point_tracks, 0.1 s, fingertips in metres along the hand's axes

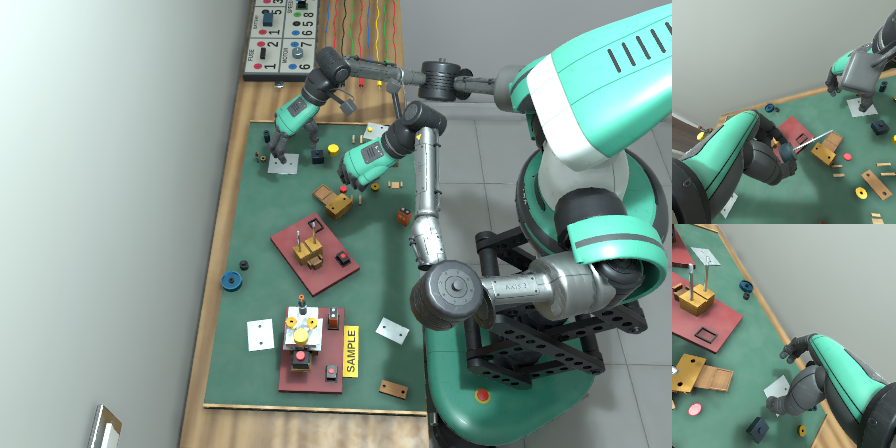R -89 -170 1372, 0 57 83, -88 40 -27, 63, tips 15 8 125, 24 86 125, 6 85 125, -10 40 66, -22 39 59. L 43 -96 1238, -7 39 92, 95 -27 18, 15, tips 15 -26 124, 15 -67 125, 7 -45 63, -10 -43 56, -22 -42 51. Base. Camera 1157, 0 -57 -82
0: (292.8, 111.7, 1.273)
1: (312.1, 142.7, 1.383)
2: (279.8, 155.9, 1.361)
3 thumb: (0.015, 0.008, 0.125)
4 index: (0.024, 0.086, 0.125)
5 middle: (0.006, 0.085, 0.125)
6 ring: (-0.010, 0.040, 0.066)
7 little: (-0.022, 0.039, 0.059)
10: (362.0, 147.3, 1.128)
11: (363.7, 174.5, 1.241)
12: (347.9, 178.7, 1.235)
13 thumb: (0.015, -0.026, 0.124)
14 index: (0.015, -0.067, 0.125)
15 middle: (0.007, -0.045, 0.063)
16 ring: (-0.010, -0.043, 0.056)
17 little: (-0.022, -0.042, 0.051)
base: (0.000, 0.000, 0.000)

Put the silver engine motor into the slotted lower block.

0: (293.0, 112.0, 1.273)
1: (312.4, 142.9, 1.383)
2: (279.9, 156.1, 1.361)
5 middle: (0.006, 0.086, 0.125)
7 little: (-0.021, 0.039, 0.060)
10: (343.4, 165.2, 1.097)
11: (341.7, 192.4, 1.209)
12: (332.8, 195.9, 1.204)
13 thumb: (0.016, -0.040, 0.121)
14 index: (0.017, -0.052, 0.121)
17 little: (-0.021, -0.041, 0.051)
